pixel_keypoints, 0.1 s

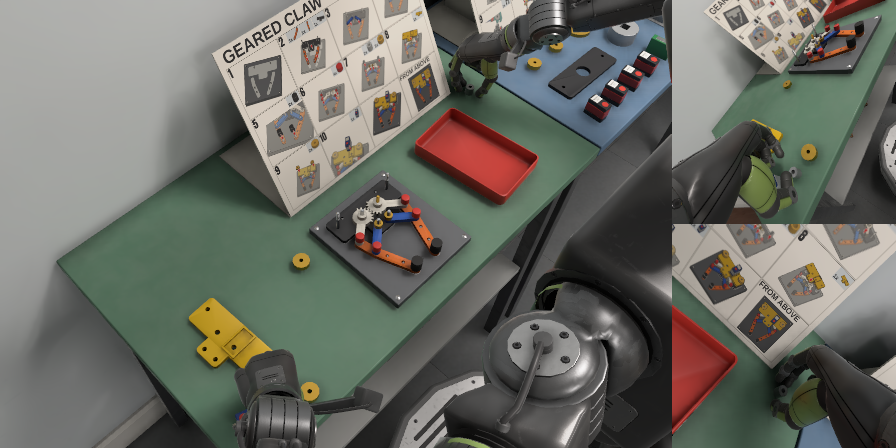R 260 -264 1279, 0 57 82, -81 -48 34, 24, tips 15 27 124, 24 66 126, 6 67 125, -10 40 66, -21 39 59. L -68 239 896, 1 57 82, 26 79 -55, 10, tips 17 -29 106, 18 -65 108, 6 -44 74, -10 -40 66, -21 -39 60. Base. Camera 915, 0 -57 -82

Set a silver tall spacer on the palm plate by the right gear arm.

R643221500643303499621288501t500500500i500500500m500500500r500500500l500501499 L442710502451776503447748500t500500500i500500500m500500500r500500499l500500500 B500500500
